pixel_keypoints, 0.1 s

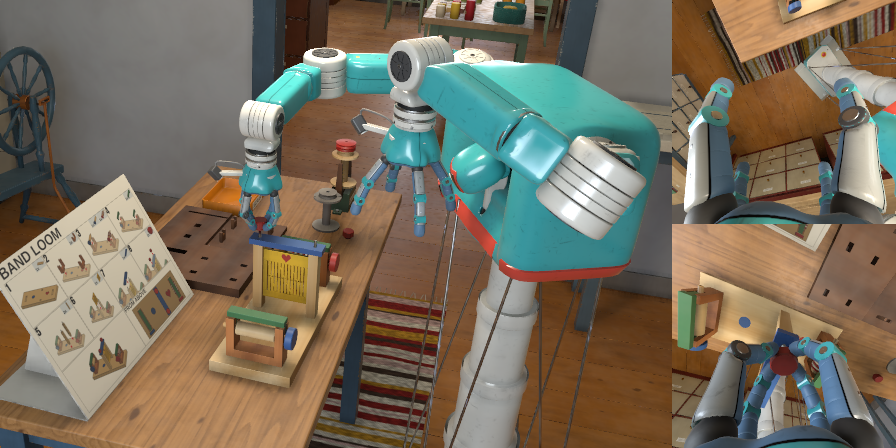R -152 -3 1514, -7 89 46, 62 -32 72, 21, tips 0 -17 122, 17 0 122, 0 18 122, -18 0 122. L 101 -27 1121, -6 89 46, -22 -46 86, 126, tips 0 73 123, 73 0 123, 0 -73 123, -73 0 123. Base. Camera 915, 6 -89 -46

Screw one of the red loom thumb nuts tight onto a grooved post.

R425419503419505506428498499t500517490i473500482m500475484r527500483 L575358500
